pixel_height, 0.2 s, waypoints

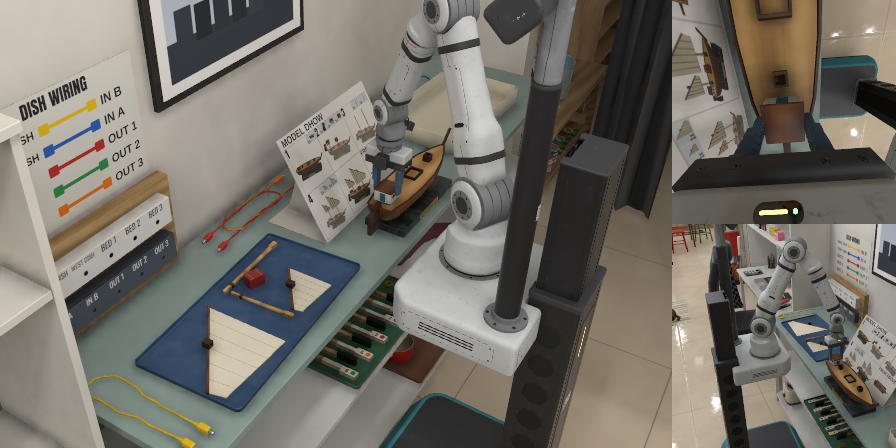R 134 1083 1670, 0 100 0, 85 0 -53, 51. Base. Camera 1224, 0 58 81, 100 0 0

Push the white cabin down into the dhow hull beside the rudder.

R386188135500500500489 B500500500
